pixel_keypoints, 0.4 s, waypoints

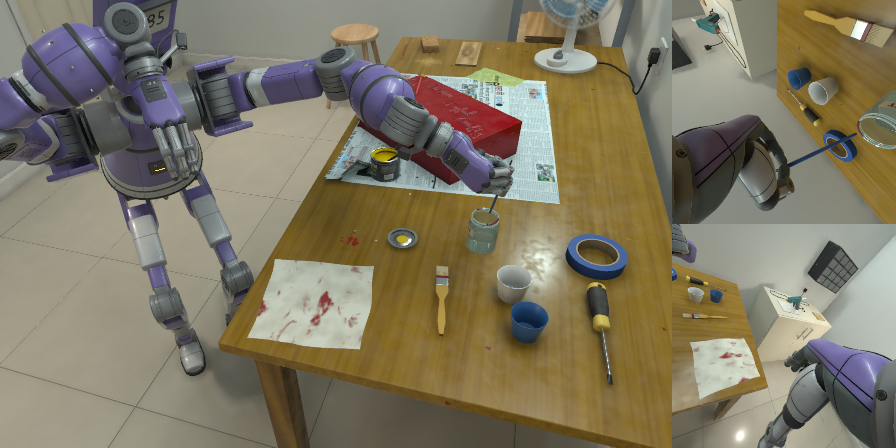R -275 -124 911, 6 77 63, 46 54 -71, 96, tips 15 -12 123, 21 106 124, 4 106 125, -13 107 122. L 321 -92 944, 93 0 38, -22 -81 54, 0, tips 18 -37 107, 19 -52 108, 7 -44 66, -10 -43 58. Camera 767, -6 -77 -63

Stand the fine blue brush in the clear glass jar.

L612444545661439544667454542t500497499i501503498m500500502r500501501
